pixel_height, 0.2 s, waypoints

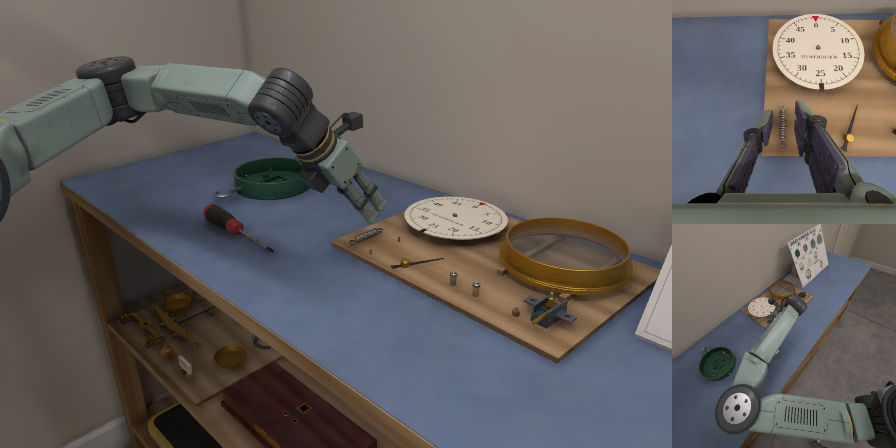R 36 367 859, 47 79 40, 65 0 -76, 28. Base. Camera 444, -1 42 91, 100 3 0

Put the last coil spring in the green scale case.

R364212057469500537491 B500500500
